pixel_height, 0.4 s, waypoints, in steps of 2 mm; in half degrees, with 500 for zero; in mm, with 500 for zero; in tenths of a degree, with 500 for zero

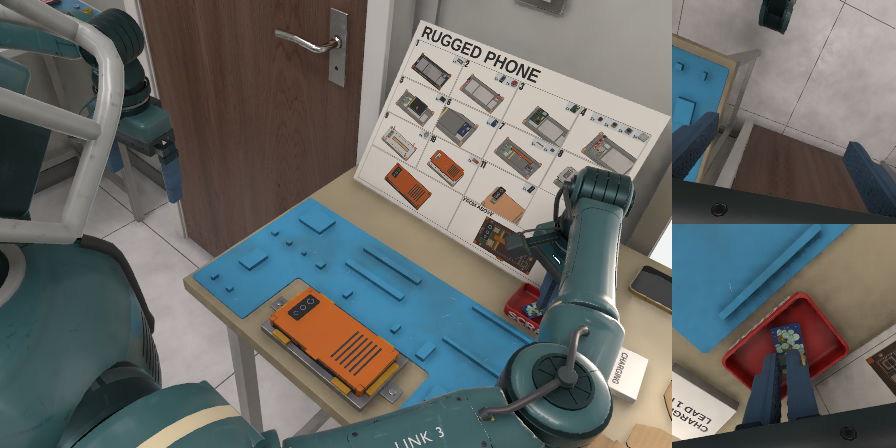R 328 628 515, 0 100 1, -34 -1 94, 7. L -262 513 644, -1 100 1, -84 -1 54, 110. Base. Camera 1495, 2 68 73, 100 -3 0

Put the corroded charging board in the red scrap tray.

R546308429500500500498 L143177491 B500500500
